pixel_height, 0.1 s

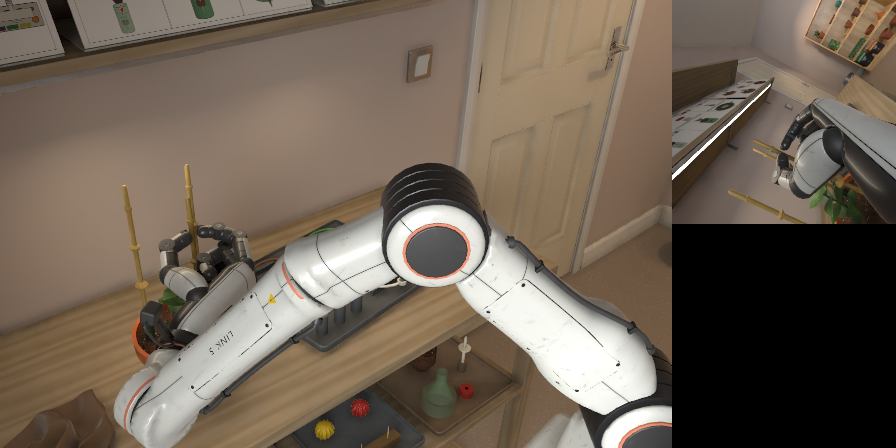R -210 544 861, -46 -22 86, 88 0 48, 0, tips 24 49 155, 27 78 157, 9 64 89, -14 60 80, -31 59 73. Camera 887, 1 52 85, 100 -1 0

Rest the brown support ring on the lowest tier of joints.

R193230343500500500516t499487500i497516499m500497511r500498509l501497508
